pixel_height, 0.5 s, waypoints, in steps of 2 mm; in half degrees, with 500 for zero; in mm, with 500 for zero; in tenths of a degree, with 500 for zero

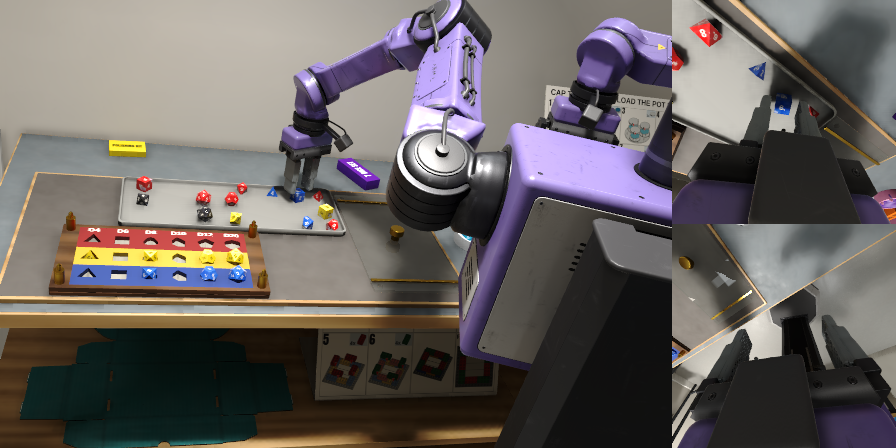R 448 405 963, 0 100 0, 99 0 -15, 94. L 41 619 1194, 0 100 0, 77 0 64, 34. Base. Camera 1519, 10 50 86, 98 -19 0

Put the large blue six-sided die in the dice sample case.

R559175557 L297189443500500500500 B500500500
